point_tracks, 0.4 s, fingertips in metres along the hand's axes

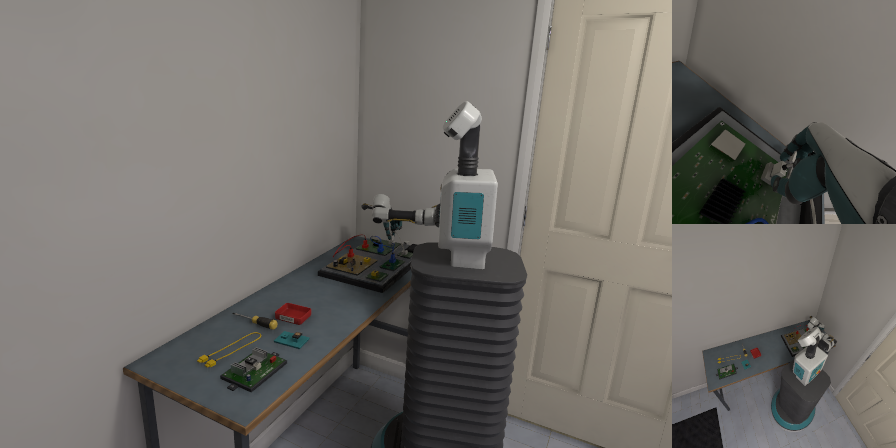R 273 56 2416, 11 95 30, 54 -31 79, 12, tips 15 28 125, 15 66 125, 7 43 70, -10 40 65, -22 39 57. Base. Camera 888, 1 -95 -31
0: (388.5, 211.2, 2.380)
1: (388.9, 235.5, 2.403)
2: (391.8, 233.4, 2.428)
3 thumb: (0.015, 0.028, 0.125)
4 index: (0.015, 0.066, 0.125)
5 middle: (0.007, 0.043, 0.070)
6 ring: (-0.010, 0.040, 0.065)
7 little: (-0.022, 0.039, 0.057)
base: (0.000, 0.000, 0.000)

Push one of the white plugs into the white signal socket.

0: (391.7, 207.7, 2.374)
1: (389.5, 232.2, 2.396)
2: (392.4, 230.3, 2.423)
3 thumb: (0.015, 0.027, 0.125)
5 middle: (0.006, 0.043, 0.075)
6 ring: (-0.010, 0.040, 0.066)
7 little: (-0.022, 0.039, 0.059)
